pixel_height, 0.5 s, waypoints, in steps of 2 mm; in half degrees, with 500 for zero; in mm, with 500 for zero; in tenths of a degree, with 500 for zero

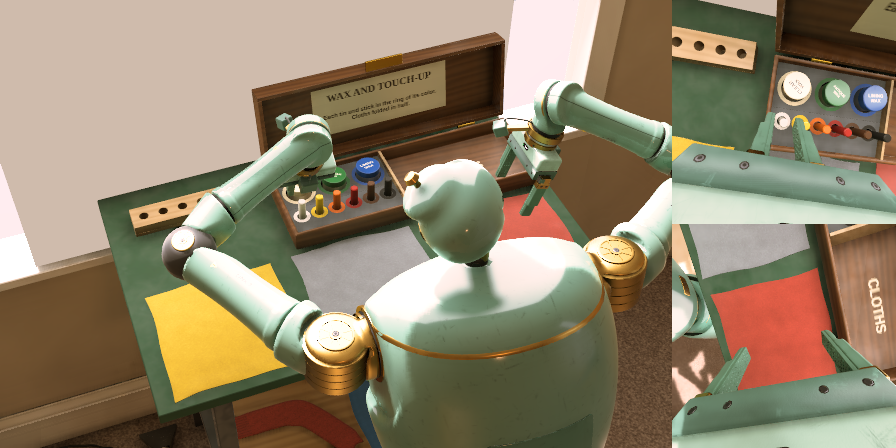R 318 1345 1393, -29 95 -8, -30 -1 95, 100. L -94 1361 1425, -13 91 39, 96 2 28, 26. Base. Camera 2272, -1 72 70, 100 2 0

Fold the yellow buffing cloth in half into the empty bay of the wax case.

R487197459501506494492 L291192456492537503501 B500500500
